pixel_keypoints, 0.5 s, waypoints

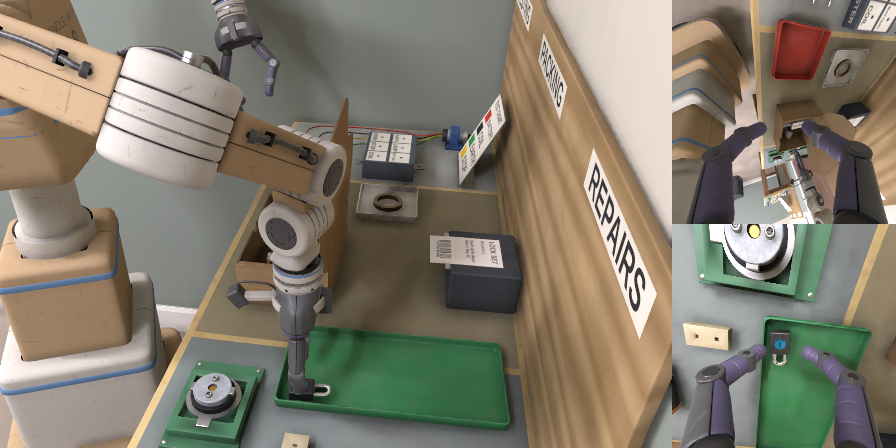R -47 191 825, -1 84 55, 4 -55 84, 41, tips 0 -29 146, 0 29 147. L -159 -255 1206, 26 96 9, 96 -25 -15, 40, tips 0 29 146, 0 -28 146. Base. Camera 1463, 1 -83 -55

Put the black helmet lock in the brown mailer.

R462623512462752509466697513t500500500i500500500 L401214500432299500405310499t500500500i500500500 B500500500
